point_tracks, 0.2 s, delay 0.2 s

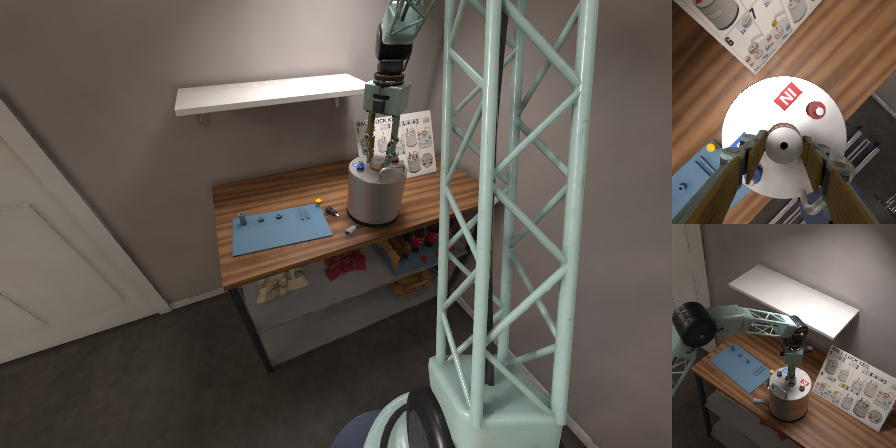R 155 -238 903, 0 75 66, 84 35 -41, 56. Camera 658, 0 -75 -66
0: (382.1, 122.7, 0.824)
1: (368.6, 154.1, 0.918)
2: (387.8, 159.3, 0.888)

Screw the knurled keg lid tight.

0: (382.1, 122.7, 0.824)
1: (373.4, 152.4, 0.929)
2: (382.8, 161.2, 0.877)
